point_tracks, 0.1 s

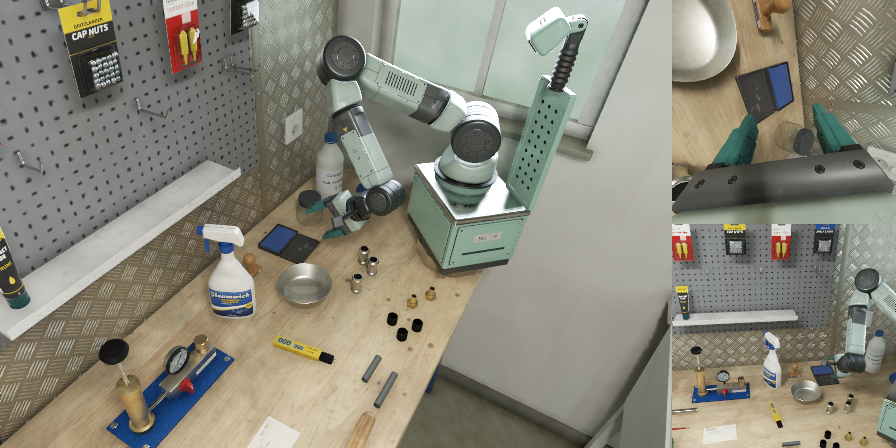R -42 -5 1274, -71 25 66, -53 -80 -27, 72. Camera 940, 5 -77 -63
0: (352.4, 208.7, 1.195)
1: (328.3, 234.8, 1.286)
2: (309.4, 206.8, 1.261)

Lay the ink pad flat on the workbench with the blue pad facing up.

0: (354.3, 204.6, 1.184)
1: (329.9, 231.1, 1.275)
2: (310.9, 202.8, 1.250)
